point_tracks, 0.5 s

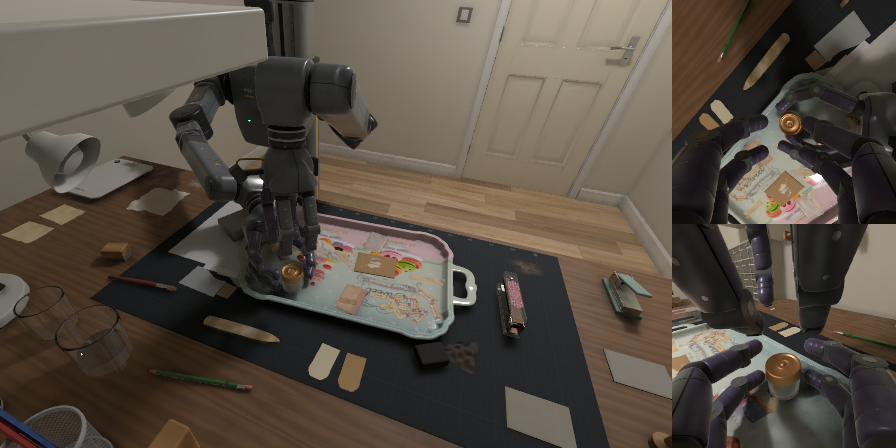R -89 97 645, 46 71 -54, -88 26 -40, 52, tips 22 -36 176, 22 35 176, -22 35 176, -22 -35 176. L -87 32 597, -5 89 45, -42 -43 80, 40, tips 22 30 176, 22 -30 176, -22 -30 176, -22 30 176. Camera 506, 3 -81 -59
0: (270.0, 228.2, 0.709)
1: (307.1, 265.5, 0.659)
2: (273.7, 277.1, 0.631)
3: (0.022, -0.036, 0.176)
4: (0.022, 0.035, 0.176)
5: (-0.022, 0.035, 0.176)
6: (-0.022, -0.035, 0.176)
10: (286.9, 178.7, 0.542)
11: (283.4, 233.0, 0.621)
12: (293.4, 248.4, 0.572)
13: (0.022, 0.030, 0.176)
14: (0.022, -0.030, 0.176)
15: (-0.022, -0.030, 0.176)
16: (-0.022, 0.030, 0.176)

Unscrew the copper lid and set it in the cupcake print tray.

0: (270.0, 228.2, 0.710)
1: (302.8, 266.9, 0.655)
2: (278.5, 275.4, 0.635)
3: (0.022, -0.027, 0.176)
4: (0.022, 0.027, 0.176)
5: (-0.022, 0.027, 0.176)
6: (-0.022, -0.027, 0.176)
10: (286.5, 185.3, 0.544)
11: (283.9, 236.4, 0.627)
12: (294.0, 253.4, 0.579)
13: (0.022, 0.031, 0.176)
15: (-0.022, -0.031, 0.176)
16: (-0.022, 0.031, 0.176)
